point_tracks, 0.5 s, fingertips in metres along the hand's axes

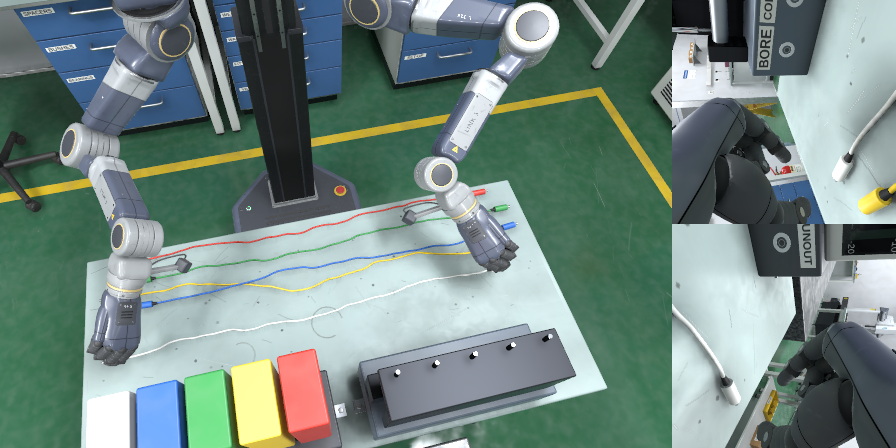R -427 234 866, -65 56 52, 35 82 -44, 24, tips 15 17 125, 15 69 126, 6 44 75, -10 40 67, -21 39 59. L 340 65 955, 71 27 65, -16 -84 52, 23, tips 15 -17 125, 15 -68 126, 6 -44 74, -10 -40 66, -21 -39 60. Base. Camera 943, 0 -48 -88
0: (134.4, 319.1, 0.804)
1: (105.7, 336.9, 0.876)
2: (108.9, 359.0, 0.857)
3 thumb: (0.015, 0.017, 0.125)
4 index: (0.015, 0.069, 0.126)
5 middle: (0.006, 0.044, 0.075)
6 ring: (-0.010, 0.040, 0.067)
7 little: (-0.021, 0.039, 0.059)
10: (469.8, 239.9, 0.876)
11: (496.1, 245.3, 0.966)
12: (503.3, 263.6, 0.943)
13 thumb: (0.015, -0.017, 0.125)
14 index: (0.015, -0.068, 0.126)
15 middle: (0.006, -0.044, 0.074)
16 ring: (-0.010, -0.040, 0.066)
17 little: (-0.021, -0.039, 0.060)
base: (0.000, 0.000, 0.000)

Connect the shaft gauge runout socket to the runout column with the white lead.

0: (145.5, 324.1, 0.839)
1: (111.2, 346.1, 0.897)
2: (113.3, 359.0, 0.885)
3 thumb: (0.015, 0.027, 0.124)
4 index: (0.016, 0.064, 0.125)
5 middle: (0.006, 0.044, 0.074)
6 ring: (-0.010, 0.040, 0.065)
7 little: (-0.021, 0.040, 0.059)
10: (463.9, 252.7, 0.905)
11: (494.2, 254.8, 0.988)
12: (499.1, 268.9, 0.973)
13 thumb: (0.015, -0.027, 0.124)
14 index: (0.015, -0.066, 0.126)
15 middle: (0.006, -0.044, 0.075)
16 ring: (-0.009, -0.040, 0.065)
17 little: (-0.020, -0.039, 0.060)
